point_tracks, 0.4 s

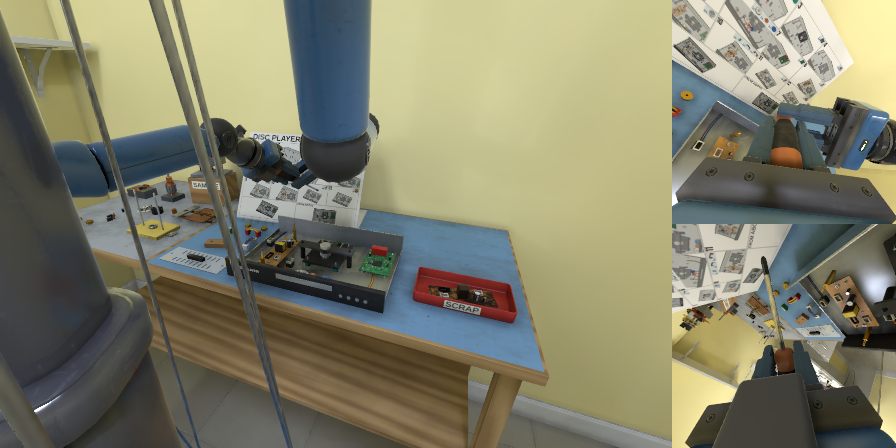R -107 -121 821, -77 47 42, 31 87 -39, 27. L -122 -127 796, 50 20 84, 81 -46 -37, 29. Base. Camera 436, 1 -90 -43
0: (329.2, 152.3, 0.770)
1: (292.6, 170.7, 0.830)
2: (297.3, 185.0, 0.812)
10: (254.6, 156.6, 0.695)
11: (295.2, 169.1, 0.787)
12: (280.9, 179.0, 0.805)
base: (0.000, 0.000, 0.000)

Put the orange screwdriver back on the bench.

0: (329.4, 152.1, 0.769)
1: (293.0, 171.3, 0.828)
2: (297.1, 184.0, 0.812)
10: (254.6, 156.6, 0.695)
11: (299.2, 166.3, 0.782)
12: (277.1, 181.5, 0.810)
